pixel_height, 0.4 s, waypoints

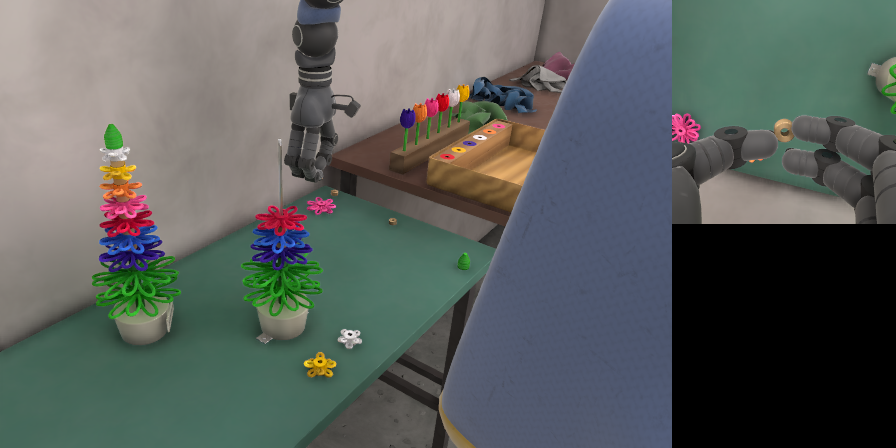R -27 476 1047, 1 100 0, -42 0 -91, 7, tips 0 -17 159, 15 16 161, -15 10 159. Camera 674, 1 49 87, 100 -3 0

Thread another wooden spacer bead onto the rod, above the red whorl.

R303144277499500499493t500503498i500496498m500500500
